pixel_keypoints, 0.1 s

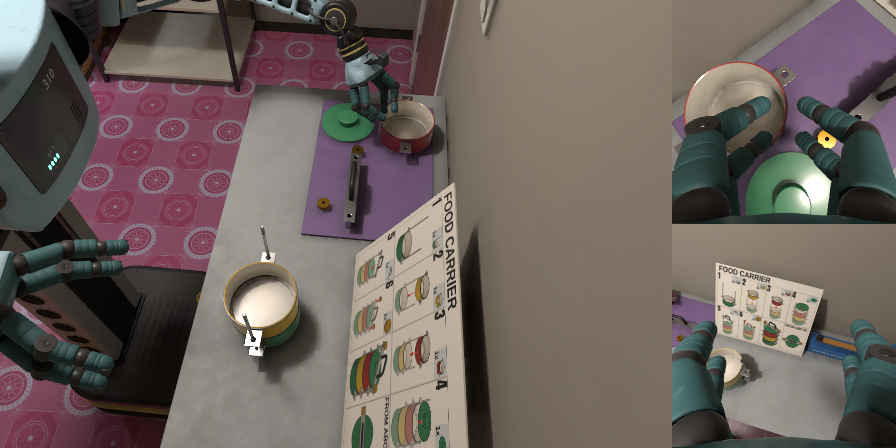R -228 85 497, 88 18 43, 16 75 -64, 112, tips 19 -66 131, 19 66 131, -19 66 131, -19 -66 131. L 104 -252 1136, 44 81 39, -72 58 -38, 22, tips 19 19 131, 19 -19 131, -19 -19 131, -19 19 131. Base. Camera 916, 0 -55 -83

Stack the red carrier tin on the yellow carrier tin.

R132606500 L524266505542345506552334504i500501500m500500500r500500500 B500500500
